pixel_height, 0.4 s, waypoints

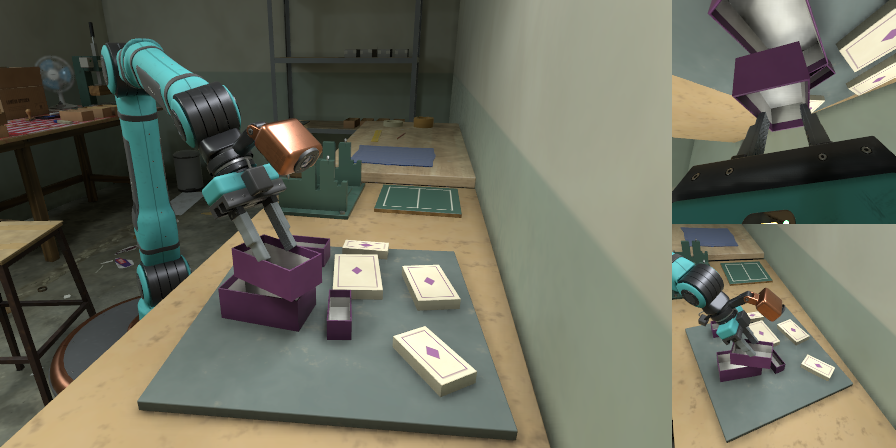R -91 267 574, 46 80 -37, 62 1 79, 44. Camera 421, 0 37 93, 100 0 0

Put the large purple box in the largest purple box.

R265242146501463499505
